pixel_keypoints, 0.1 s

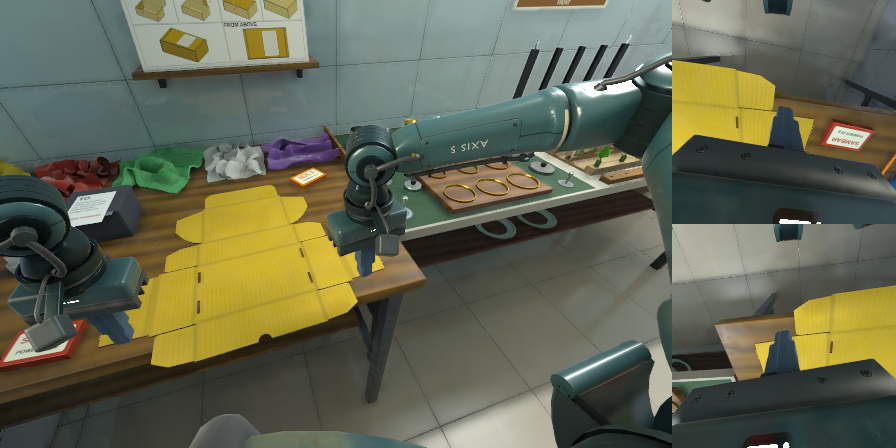R 49 75 490, 3 77 64, -91 28 -30, 0. L -300 153 400, -3 77 64, -97 13 -21, 0. Base. Camera 438, 0 -77 -64

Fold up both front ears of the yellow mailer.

R530482503533561504521568501 L241579504280664503296660503 B500500500
